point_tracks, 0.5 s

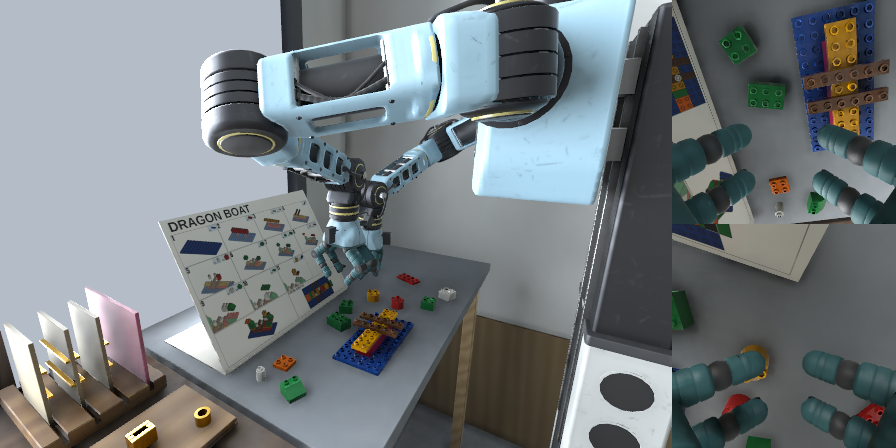R 89 137 910, 1 96 26, 26 -26 93, 22, tips 19 -19 109, 19 19 109, -19 19 109, -19 -19 109. L 16 118 718, 0 97 25, 73 17 -66, 40, tips 19 28 113, 19 -28 113, -19 -28 113, -19 28 113. Base. Camera 421, 0 -97 -26
0: (369.2, 231.4, 0.878)
1: (367.3, 277.8, 0.890)
2: (369.9, 271.6, 0.929)
3: (0.019, -0.019, 0.109)
4: (0.019, 0.019, 0.109)
5: (-0.019, 0.019, 0.109)
6: (-0.019, -0.019, 0.109)
10: (343.0, 223.8, 0.688)
11: (353.6, 283.3, 0.698)
12: (332.3, 275.2, 0.738)
13: (0.019, 0.028, 0.113)
14: (0.019, -0.028, 0.113)
15: (-0.019, -0.028, 0.113)
16: (-0.019, 0.028, 0.113)
base: (0.000, 0.000, 0.000)

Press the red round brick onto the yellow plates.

0: (346.6, 222.2, 1.004)
1: (346.1, 263.0, 1.016)
2: (346.5, 258.0, 1.056)
4: (0.019, 0.018, 0.109)
6: (-0.019, -0.019, 0.108)
10: (387.2, 242.4, 0.784)
11: (394.2, 295.1, 0.791)
12: (376.6, 285.8, 0.838)
